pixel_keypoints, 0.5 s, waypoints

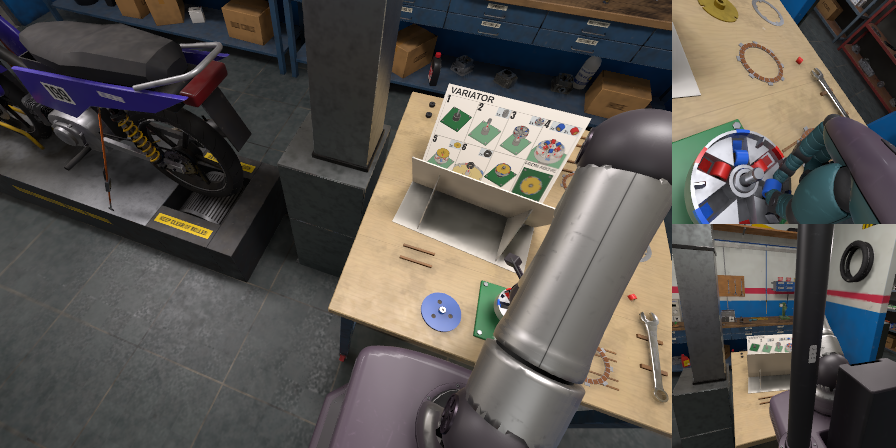R 482 228 812, 0 53 85, 99 -14 9, 1, tips 15 34 124, 16 56 126, 7 44 68, -10 41 61, -21 40 55. Base. Camera 910, 0 -53 -85

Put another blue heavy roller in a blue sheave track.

R715614514683639512694636513t500494500i499508500m500500501r500500500l501500500 B500500500
